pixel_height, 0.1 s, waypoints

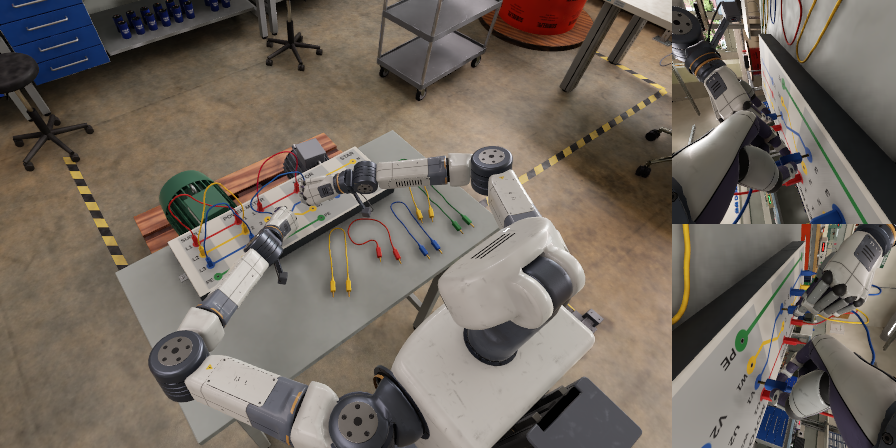R -71 963 813, -48 63 62, -80 -3 -59, 3, tips 16 32 124, 16 56 125, 6 45 62, -10 43 56, -22 42 51. L -153 963 700, -46 63 63, -81 -1 -59, 1, tips 17 -36 124, 16 -59 125, 7 -45 62, -10 -43 56, -22 -42 51. Base. Camera 1043, 2 81 59, 100 -2 0

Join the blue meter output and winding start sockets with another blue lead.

R304194074500500501498t502518494i503484493m500500501r501499500l500500500 L274224074500500500499t503469485i507531484m500500501r500501500l501500500 B500501500
